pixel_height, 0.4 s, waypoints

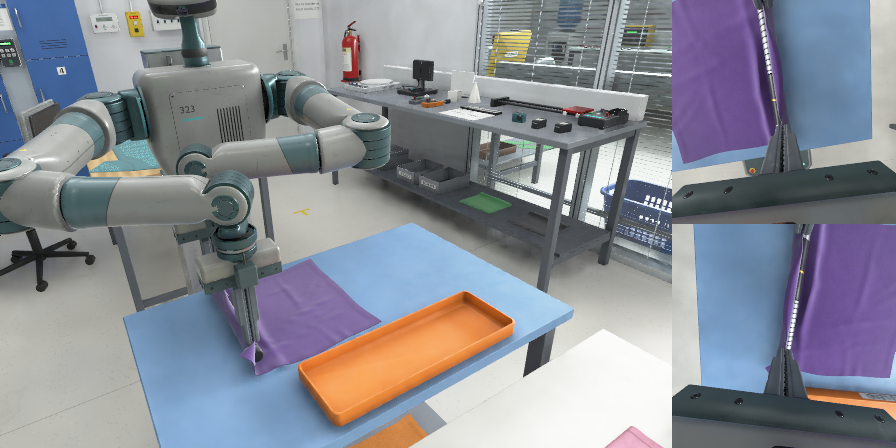R -175 509 637, 0 100 0, 88 0 48, 2. L -275 510 815, -1 100 -1, -87 -1 -49, 2. Base. Camera 562, -2 43 90, 100 5 0

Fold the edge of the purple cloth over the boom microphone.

R262334042500500499538 L228282042500500500538 B500500500
